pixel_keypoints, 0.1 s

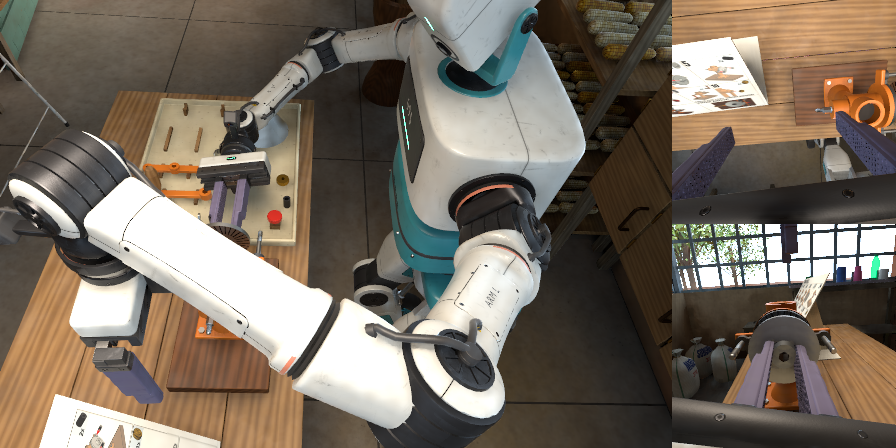R -191 13 819, 0 81 -59, -99 9 12, 26. L -203 125 545, -6 60 80, -6 -80 59, 128. Base. Camera 835, 6 -59 -80

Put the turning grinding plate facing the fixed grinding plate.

R398433498395511499383513495 L294583500
